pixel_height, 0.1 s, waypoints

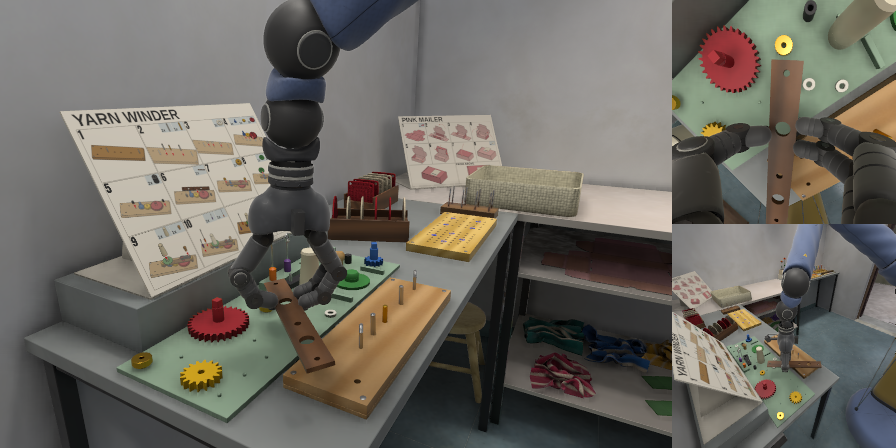R -70 300 585, -5 100 1, 94 5 34, 26, tips 0 -26 159, 15 23 159, -15 22 160. Base. Camera 373, 0 29 96, 100 0 0

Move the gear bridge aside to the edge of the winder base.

R288307073500482498485t500509495i500495499m500494498 B500500500
